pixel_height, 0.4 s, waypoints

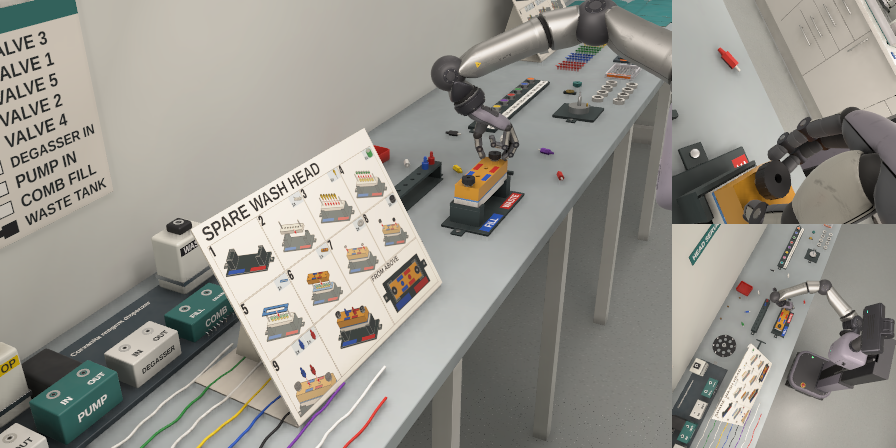R 298 613 1488, -1 100 0, 99 1 -15, 33, tips 13 17 104, 20 62 105, 5 62 105, -8 34 55. Base. Camera 711, -2 45 89, 100 5 0

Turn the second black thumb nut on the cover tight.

R493153098500474499490t500506500i500493501m500493501r500500499 B500500500
